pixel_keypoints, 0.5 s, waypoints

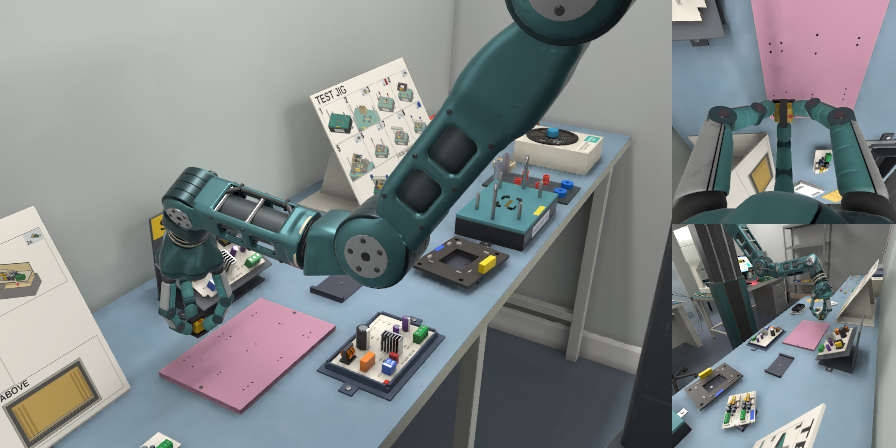R -213 146 1081, -1 90 44, 40 41 -82, 22, tips 0 -20 151, 17 10 152, -15 9 151. Base. Camera 692, 0 -90 -44

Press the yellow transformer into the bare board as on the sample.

R446509529451604522446618533t500518491i479485486m519488488 B500500500
